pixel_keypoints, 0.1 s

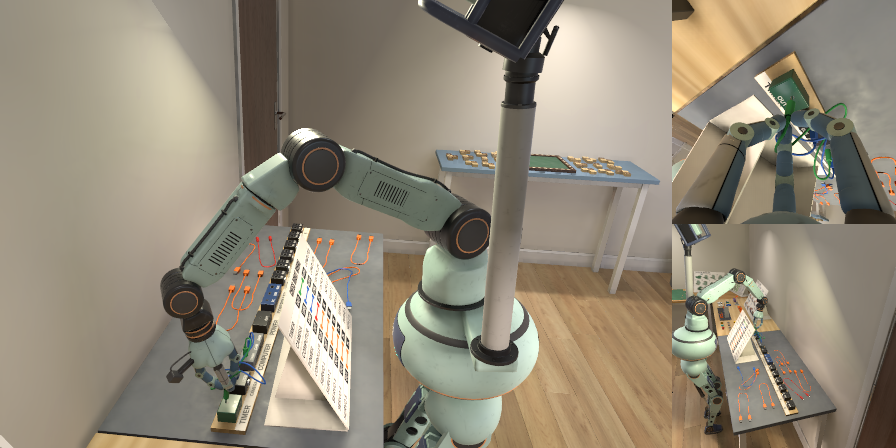R -227 337 1057, 24 83 50, -40 -38 83, 4, tips 0 -6 147, 15 9 146, -5 4 147. Base. Camera 843, 4 -91 -41

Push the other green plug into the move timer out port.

R373674502394738505392730500t500501499i500500501m501498499 B500500500
